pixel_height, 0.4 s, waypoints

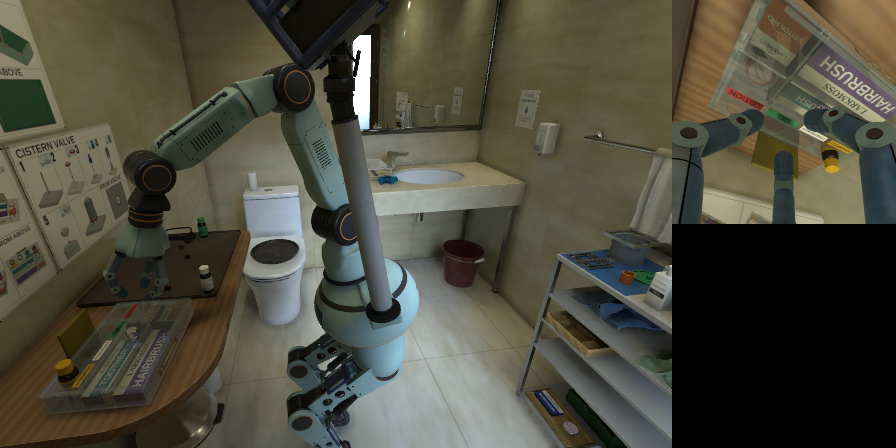R -422 390 555, -27 95 -14, 18 -9 -98, 39, tips 0 -27 147, 23 14 147, -24 14 147. Base. Camera 516, -1 41 91, 100 2 0

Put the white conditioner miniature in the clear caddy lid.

R195251130501528497500t500499500i500500500m499500500
